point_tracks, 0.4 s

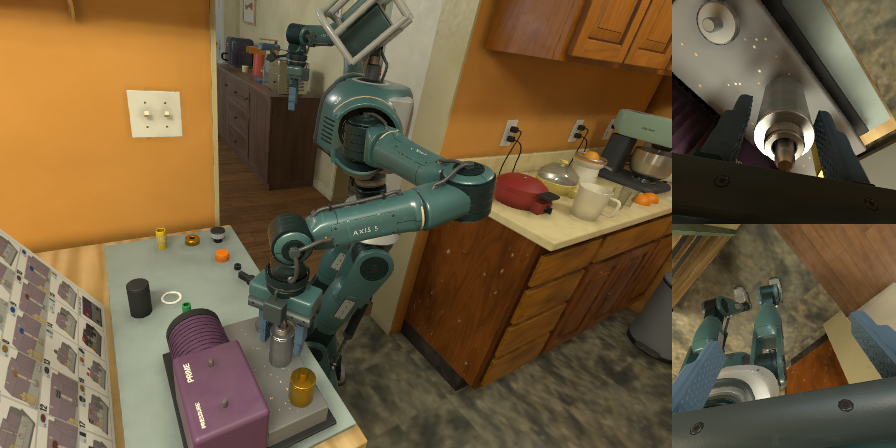R -146 -412 1266, -13 87 47, -2 -48 88, 110. L -95 203 651, -13 87 47, 93 28 -25, 54. Base. Camera 604, 13 -87 -47
0: (295.0, 64.1, 1.209)
1: (290.3, 105.8, 1.209)
2: (293.6, 98.4, 1.323)
10: (285.3, 284.6, 0.594)
11: (299.8, 346.6, 0.641)
12: (262.3, 331.5, 0.660)
base: (0.000, 0.000, 0.000)

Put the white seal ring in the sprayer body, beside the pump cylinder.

0: (294.9, 64.0, 1.209)
1: (290.2, 105.7, 1.208)
2: (293.5, 98.3, 1.323)
10: (285.8, 278.1, 0.587)
11: (300.3, 341.2, 0.635)
12: (262.5, 326.0, 0.654)
